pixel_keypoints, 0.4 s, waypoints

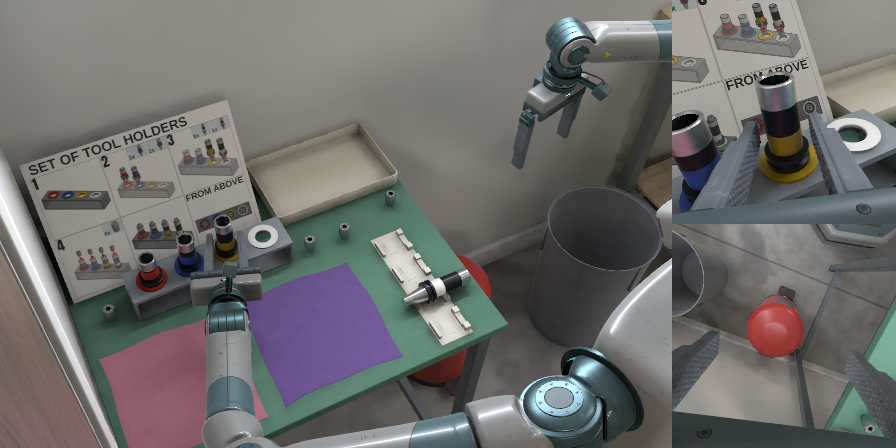R 418 -159 1645, -1 64 77, -77 49 -42, 128. L -220 32 1612, -13 -59 80, 99 -9 9, 50. Base. Camera 1366, 1 -64 -77

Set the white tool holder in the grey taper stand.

R715316500726359500678407500 L391584493406524494374529494 B500500500
